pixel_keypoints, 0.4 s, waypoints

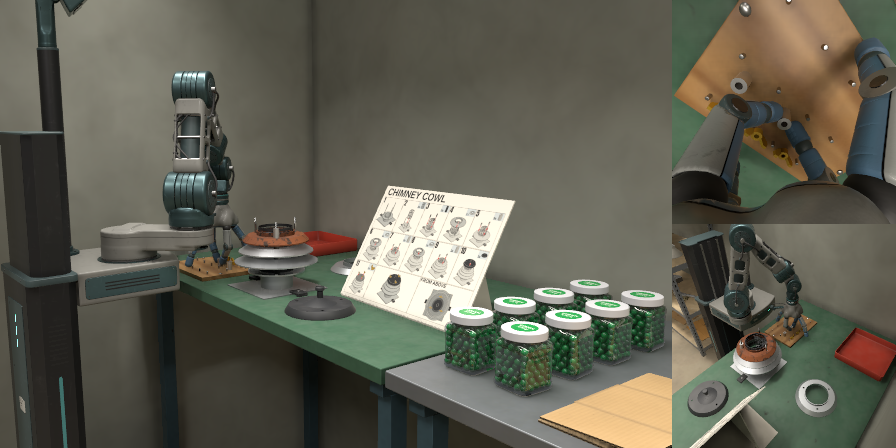R -338 99 2034, 1 99 15, -60 -12 79, 11, tips 0 -15 157, 98 0 155, 0 15 157, -97 0 156. Base. Camera 437, -1 -99 -15

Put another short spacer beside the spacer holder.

R383489500388550498381548502t500496500i504500498m500503500r495500497 B500500500
